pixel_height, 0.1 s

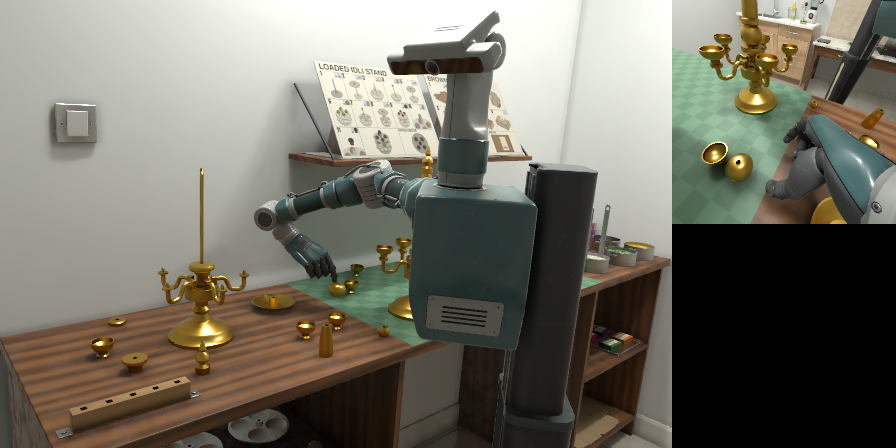R -11 451 1450, 34 87 35, 72 -1 -69, 43, tips 15 7 125, 15 86 126, 6 44 74, -10 40 66, -21 39 60. Base. Camera 534, 1 21 98, 100 -5 0

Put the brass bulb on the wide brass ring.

R329274073500489501499t500500500i500500500m500500500r500500500l500500500 B500500500
